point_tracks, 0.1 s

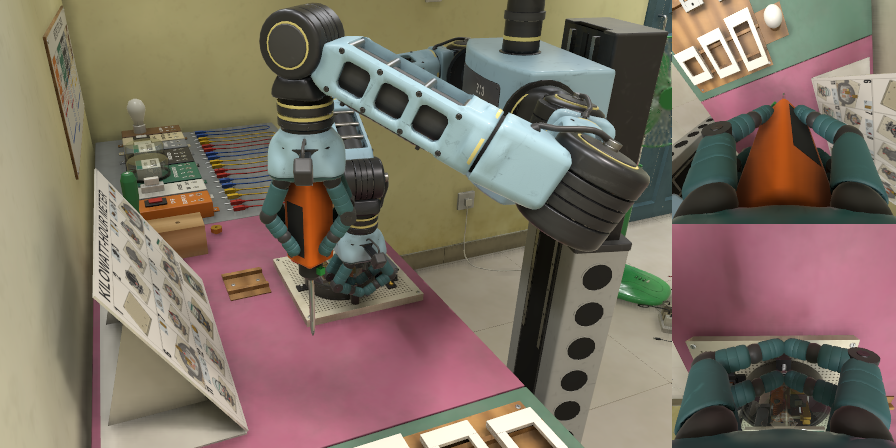R 42 125 1013, 1 89 45, -94 17 -31, 0, tips 18 -6 109, 19 7 109, -19 7 109, -19 -8 109. L -30 16 661, 1 89 45, -100 1 1, 19, tips 19 17 130, 19 -18 130, -19 -17 130, -19 17 130. Base. Camera 612, -1 -89 -45
0: (359.1, 233.5, 0.959)
1: (363.7, 291.8, 1.016)
2: (353.3, 294.1, 1.010)
3: (0.018, -0.006, 0.109)
4: (0.019, 0.007, 0.109)
5: (-0.019, 0.007, 0.109)
6: (-0.019, -0.008, 0.109)
10: (305.4, 137.3, 0.608)
11: (291.9, 236.7, 0.661)
12: (325.7, 236.5, 0.661)
13: (0.019, 0.017, 0.130)
14: (0.019, -0.018, 0.130)
15: (-0.019, -0.017, 0.130)
16: (-0.019, 0.017, 0.130)
base: (0.000, 0.000, 0.000)

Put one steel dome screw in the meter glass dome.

0: (359.6, 230.1, 0.956)
1: (364.2, 288.8, 1.013)
2: (353.8, 291.1, 1.007)
3: (0.018, -0.006, 0.108)
4: (0.019, 0.006, 0.108)
5: (-0.019, 0.006, 0.108)
6: (-0.019, -0.006, 0.108)
10: (305.5, 136.2, 0.607)
11: (298.3, 235.7, 0.661)
12: (319.5, 235.6, 0.661)
13: (0.017, -0.010, 0.116)
14: (0.022, 0.025, 0.098)
15: (-0.016, 0.025, 0.099)
16: (-0.016, -0.026, 0.099)
